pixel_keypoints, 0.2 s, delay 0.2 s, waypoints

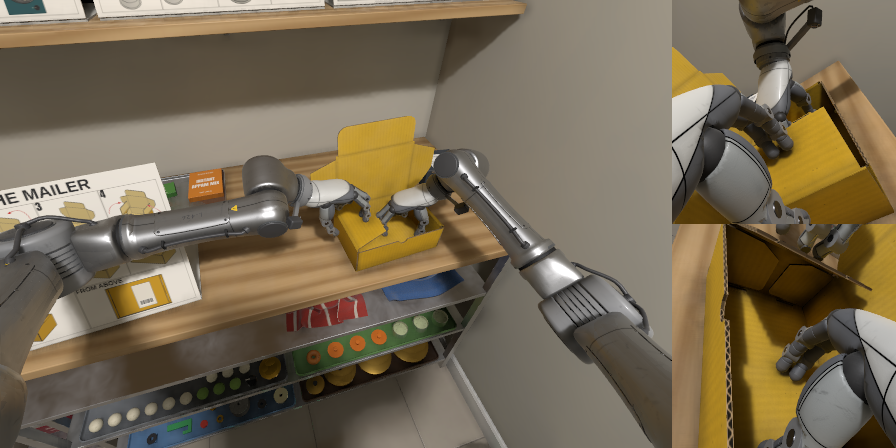R 171 20 796, -1 71 70, -98 -14 13, 66, tips 12 8 133, 26 90 135, 7 90 134, -11 44 69. L 31 -2 697, 30 60 74, -84 53 -9, 59, tips 12 -13 134, 26 -87 135, 7 -88 135, -11 -43 71. Base. Head 5 44. Camera 587, 0 -72 -70

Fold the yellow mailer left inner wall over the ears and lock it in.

R570467517578521515548515513t500503501i500500501m500500501r500500500 L500460548506517546527499538t502480497i499511499m500510498r500500497 B500499500
